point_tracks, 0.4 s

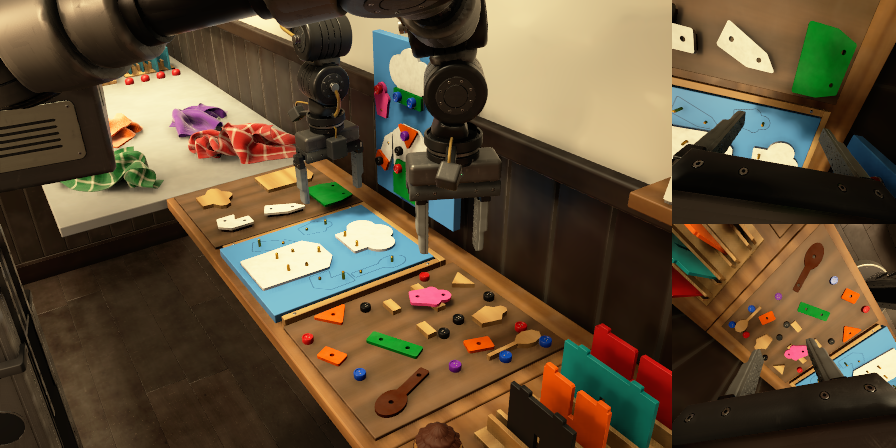R 150 22 856, 6 88 48, -100 6 1, 60. L -9 -67 1243, 7 87 48, 87 -29 40, 103. Base. Camera 607, -6 -88 -48
0: (451.7, 155.5, 0.799)
1: (480.4, 238.1, 0.856)
2: (419.1, 242.0, 0.857)
10: (325.8, 128.1, 1.185)
11: (358.2, 179.1, 1.268)
12: (301.7, 196.4, 1.218)
base: (0.000, 0.000, 0.000)

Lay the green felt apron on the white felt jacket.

0: (451.9, 155.6, 0.799)
1: (480.6, 238.2, 0.855)
2: (419.3, 242.1, 0.857)
10: (322.4, 115.8, 1.264)
11: (352.7, 164.9, 1.346)
12: (299.2, 180.0, 1.297)
